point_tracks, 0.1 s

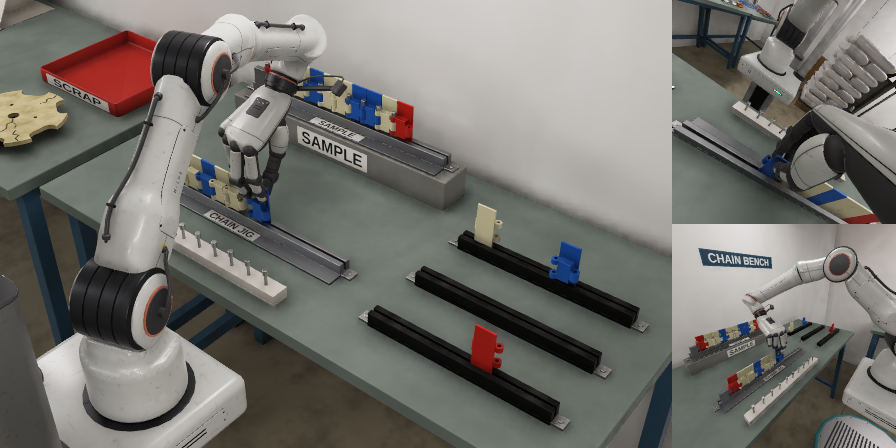R -144 -65 1760, -2 84 55, -65 40 -64, 0, tips 21 55 176, 33 75 178, 9 75 177, -14 61 79, -31 59 72. Base. Camera 1097, -2 -80 -60
0: (258.8, 133.8, 1.694)
1: (264.1, 187.2, 1.766)
2: (256.8, 191.2, 1.753)
3: (0.021, 0.055, 0.176)
4: (0.033, 0.075, 0.178)
5: (0.009, 0.075, 0.177)
6: (-0.014, 0.061, 0.079)
7: (-0.031, 0.059, 0.072)
base: (0.000, 0.000, 0.000)

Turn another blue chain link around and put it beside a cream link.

0: (258.4, 133.3, 1.694)
1: (263.8, 186.7, 1.766)
2: (256.5, 190.7, 1.754)
3: (0.020, 0.064, 0.173)
4: (0.033, 0.071, 0.176)
5: (0.008, 0.070, 0.174)
7: (-0.030, 0.059, 0.072)
